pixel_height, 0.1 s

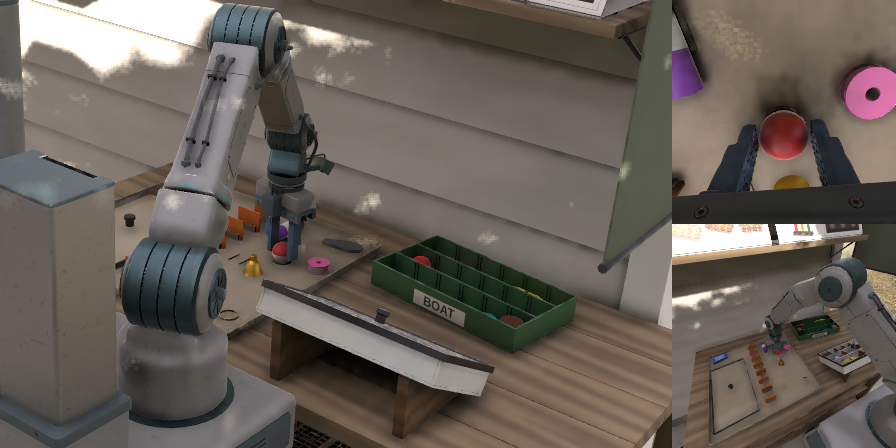R -34 866 1803, 0 100 0, 71 0 -70, 41. Base. Camera 895, 3 41 91, 100 -7 0

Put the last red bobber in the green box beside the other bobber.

R282247030500500500490 B500500500
